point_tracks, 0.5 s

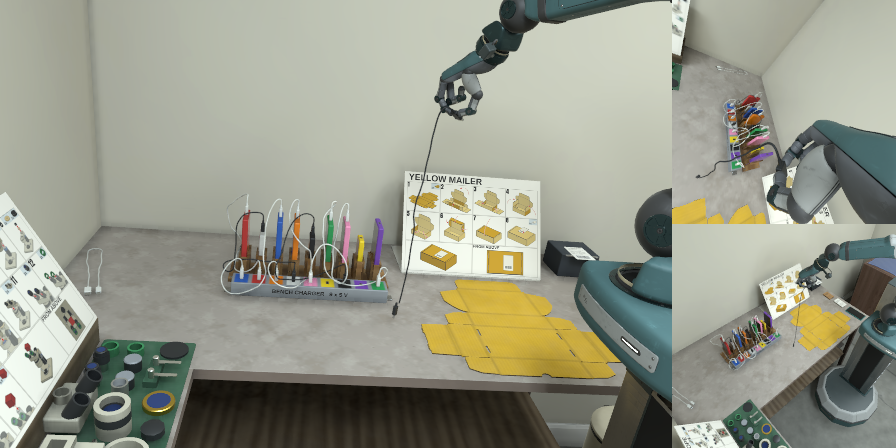R 248 -220 1158, 1 92 39, -68 -28 68, 4, tips 18 33 107, 18 59 109, 6 45 62. Base. Camera 707, 10 -93 -37
0: (459.3, 56.1, 1.111)
1: (459.9, 117.2, 1.150)
2: (450.2, 115.5, 1.166)
3: (0.018, 0.033, 0.107)
4: (0.018, 0.059, 0.109)
5: (0.006, 0.045, 0.062)
base: (0.000, 0.000, 0.000)

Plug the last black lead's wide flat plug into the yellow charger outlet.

0: (458.6, 56.3, 1.112)
1: (458.5, 117.3, 1.152)
2: (450.5, 115.8, 1.166)
3: (0.019, 0.044, 0.100)
4: (0.021, 0.046, 0.101)
